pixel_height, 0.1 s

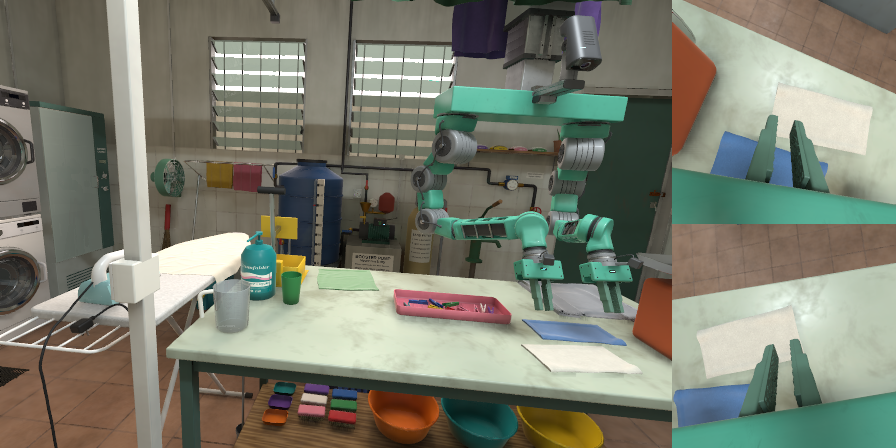R 586 368 823, 1 88 -48, -100 0 -3, 17. L 784 367 830, 2 88 -48, -100 0 -4, 18. Base. Camera 488, 1 18 98, 100 -5 0

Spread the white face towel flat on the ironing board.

R541320091500500500500 L610323091500500500500
